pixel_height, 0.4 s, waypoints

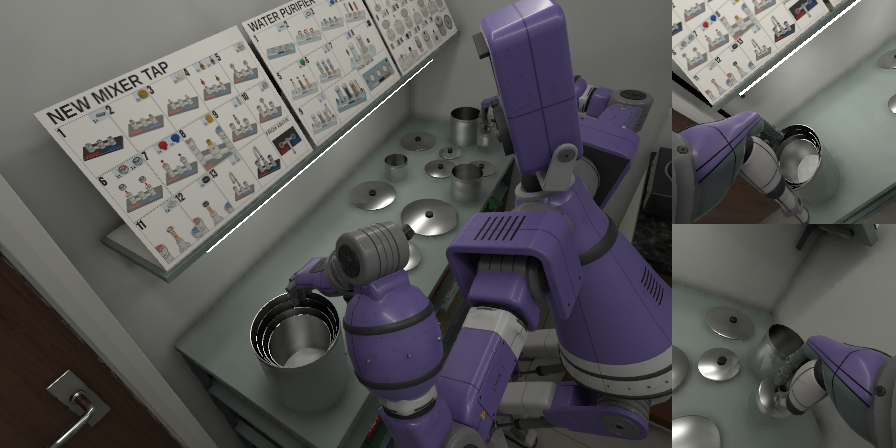R 456 736 1306, -1 100 8, -27 -8 96, 8, tips 15 34 124, 23 56 125, 6 58 125, -10 43 56. L -71 545 421, 0 100 0, 80 0 -60, 96, tips 15 12 123, 21 -106 124, 4 -106 125, -13 -107 122. Base. Camera 847, -8 65 75, 99 11 0

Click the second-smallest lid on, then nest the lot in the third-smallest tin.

R451126146499471501492t501509498i500496499m500495498r500500500 L331304301 B500500500
